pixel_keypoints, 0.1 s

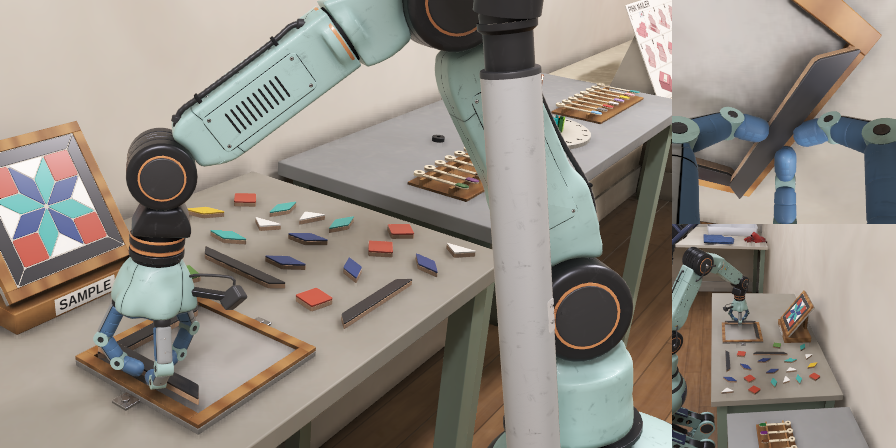R -215 176 990, -12 93 34, -57 21 -79, 20, tips 0 -22 132, 14 9 131, -12 9 131. Base. Camera 597, 5 -91 -40

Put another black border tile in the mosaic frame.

R327582508322720496306729507t500506497i500496499m500495498 B500500500
